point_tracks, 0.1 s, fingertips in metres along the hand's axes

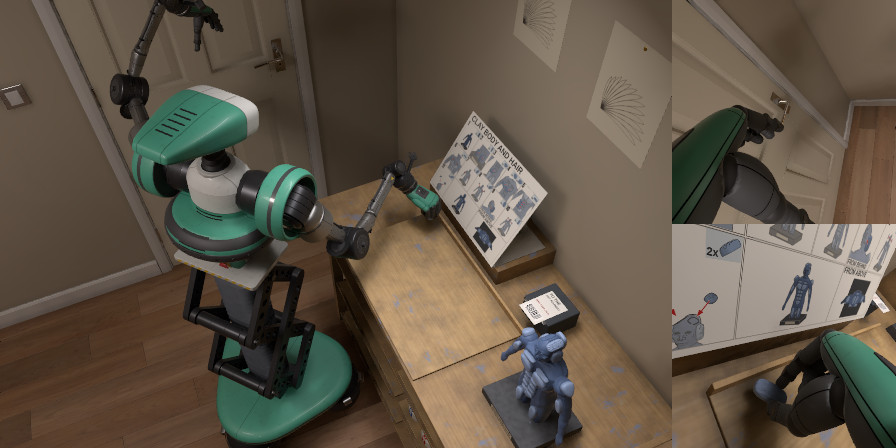R 322 -33 2115, 19 64 74, 86 26 -45, 6, tips 15 31 125, 16 60 125, 7 44 68, -10 41 60, -22 40 54. L -393 -574 1917, 9 67 74, -47 68 -56, 96, tips 15 12 123, 21 -106 124, 4 -106 125, -13 -107 122, -28 -104 102. Base. Camera 1633, -9 -67 -74
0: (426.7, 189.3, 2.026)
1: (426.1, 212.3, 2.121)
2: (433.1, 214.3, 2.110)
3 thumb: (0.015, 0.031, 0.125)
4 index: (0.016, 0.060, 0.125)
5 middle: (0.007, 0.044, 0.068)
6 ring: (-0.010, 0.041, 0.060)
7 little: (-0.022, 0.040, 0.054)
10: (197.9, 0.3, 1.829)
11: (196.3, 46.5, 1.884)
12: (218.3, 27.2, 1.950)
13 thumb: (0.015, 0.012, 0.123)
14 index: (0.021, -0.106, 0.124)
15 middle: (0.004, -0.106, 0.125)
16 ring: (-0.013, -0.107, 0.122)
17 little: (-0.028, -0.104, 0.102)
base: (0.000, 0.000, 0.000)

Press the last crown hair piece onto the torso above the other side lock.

0: (424.6, 198.0, 1.975)
1: (429.9, 220.4, 2.067)
2: (435.4, 221.5, 2.056)
3 thumb: (0.016, 0.039, 0.123)
4 index: (0.017, 0.053, 0.123)
7 little: (-0.021, 0.040, 0.055)
10: (197.7, 0.4, 1.827)
11: (196.2, 46.6, 1.883)
12: (218.2, 27.2, 1.949)
